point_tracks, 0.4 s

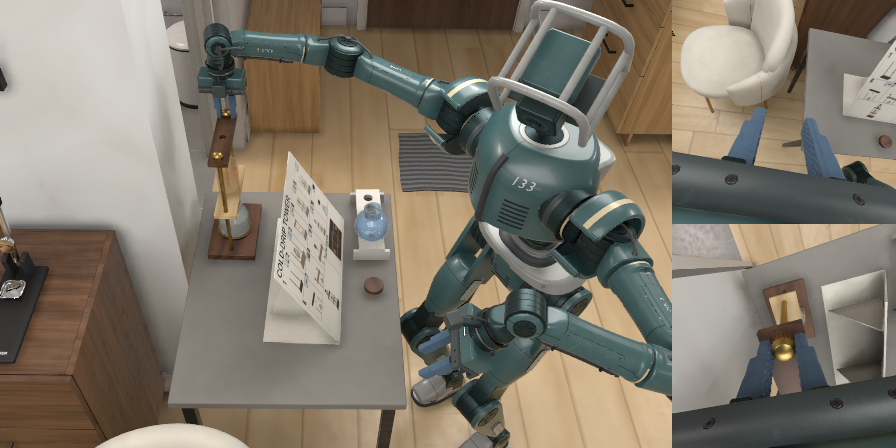R -277 -282 1709, -2 67 74, 100 6 -3, 23. L 159 237 1177, -65 47 59, 8 -74 67, 39. Base. Camera 1450, 2 -67 -74
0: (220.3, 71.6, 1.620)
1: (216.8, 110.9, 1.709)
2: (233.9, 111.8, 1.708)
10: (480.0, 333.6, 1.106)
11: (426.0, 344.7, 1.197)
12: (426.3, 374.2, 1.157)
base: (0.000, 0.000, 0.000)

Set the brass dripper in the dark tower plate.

0: (220.3, 71.3, 1.621)
1: (223.4, 109.0, 1.715)
2: (227.5, 113.0, 1.704)
10: (480.1, 333.4, 1.105)
11: (426.1, 344.5, 1.196)
12: (426.3, 373.9, 1.157)
